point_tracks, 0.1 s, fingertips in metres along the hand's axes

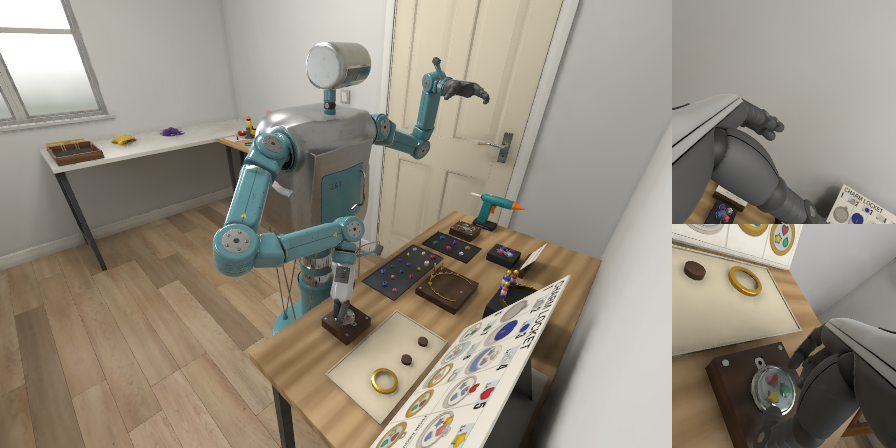R 21 235 808, 0 87 49, -23 48 -85, 31, tips 16 15 108, 16 78 108, 7 43 73. L 418 -407 1007, -26 67 -70, -96 -12 24, 96, tips 15 12 123, 21 -106 124, 4 -106 125. Base. Camera 636, 0 -87 -49
0: (343.7, 277.7, 0.749)
1: (345.0, 307.1, 0.830)
2: (341.0, 321.5, 0.787)
3 thumb: (0.016, 0.015, 0.108)
4 index: (0.016, 0.078, 0.108)
5 middle: (0.007, 0.043, 0.073)
10: (463.9, 83.3, 1.091)
11: (446.2, 96.1, 1.021)
12: (484.6, 96.9, 0.993)
13 thumb: (0.015, 0.012, 0.123)
14 index: (0.021, -0.106, 0.124)
15 middle: (0.004, -0.106, 0.125)
base: (0.000, 0.000, 0.000)

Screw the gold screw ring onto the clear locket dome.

0: (343.7, 277.1, 0.748)
1: (345.1, 306.6, 0.829)
2: (341.0, 321.0, 0.786)
4 index: (0.016, 0.079, 0.108)
5 middle: (0.007, 0.044, 0.074)
